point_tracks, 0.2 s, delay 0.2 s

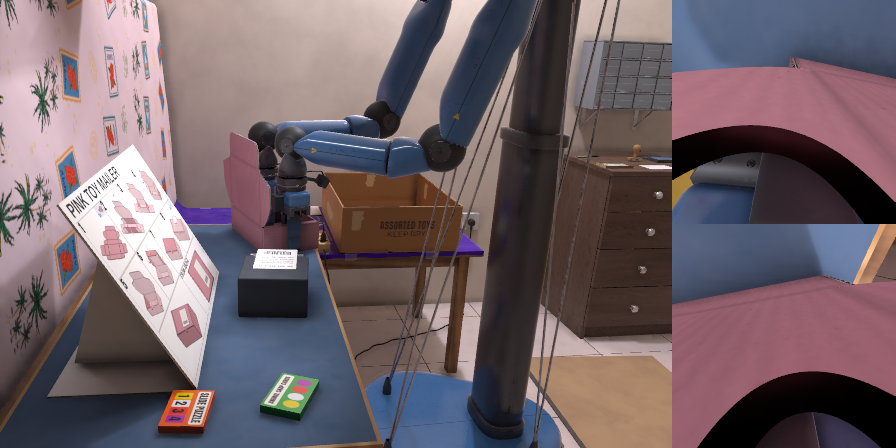R -181 5 1425, -4 95 30, -49 -28 83, 44. L -102 41 1289, -3 96 29, -48 -27 84, 16. Base. Camera 467, 3 -95 -30
0: (262.9, 178.3, 1.389)
1: (267.9, 228.6, 1.399)
2: (258.3, 221.3, 1.451)
10: (290.6, 189.5, 1.255)
11: (286.9, 238.6, 1.305)
12: (293.5, 243.3, 1.274)
base: (0.000, 0.000, 0.000)

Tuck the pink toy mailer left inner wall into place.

0: (263.3, 184.3, 1.393)
1: (268.4, 234.4, 1.404)
2: (258.8, 226.9, 1.456)
10: (289.0, 188.5, 1.254)
11: (287.2, 239.0, 1.296)
12: (292.2, 242.0, 1.274)
